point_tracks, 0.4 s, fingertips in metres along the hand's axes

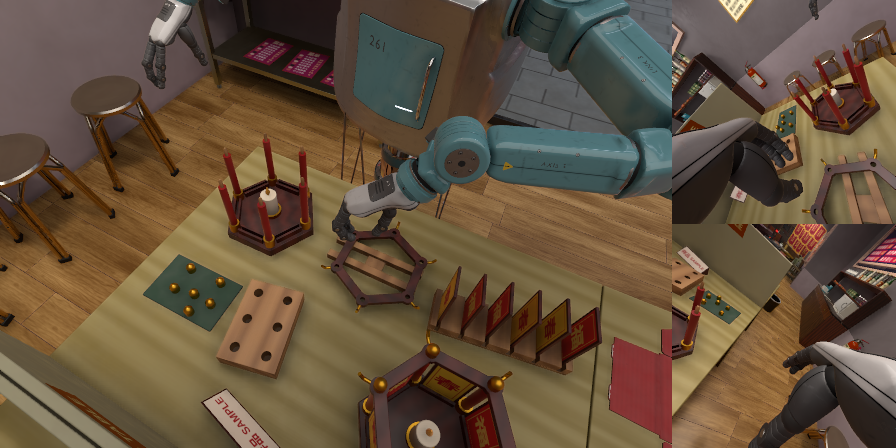R -345 -342 826, -3 60 80, -66 59 -47, 96, tips 15 -12 123, 24 105 124, 6 106 125. L 47 11 633, -4 59 81, 100 -4 7, 28, tips 15 -25 124, 24 -68 126, 6 -68 125. Base. Camera 1500, 3 -60 -80
0: (161.8, 13.6, 0.731)
1: (201.9, 60.1, 0.854)
2: (157.7, 80.8, 0.799)
3 thumb: (0.015, -0.012, 0.123)
4 index: (0.024, 0.105, 0.124)
5 middle: (0.006, 0.106, 0.125)
10: (370.8, 182.1, 0.536)
11: (376.5, 229.1, 0.635)
12: (348.7, 230.2, 0.631)
13 thumb: (0.015, -0.025, 0.124)
14 index: (0.024, -0.068, 0.126)
15 middle: (0.006, -0.068, 0.125)
base: (0.000, 0.000, 0.000)

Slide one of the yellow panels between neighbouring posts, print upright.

0: (161.8, 13.5, 0.731)
1: (201.9, 60.0, 0.854)
2: (157.7, 80.8, 0.799)
10: (432.6, 208.8, 0.526)
11: (430.0, 255.6, 0.621)
12: (401.1, 251.5, 0.624)
14 index: (0.023, -0.069, 0.126)
15 middle: (0.006, -0.069, 0.125)
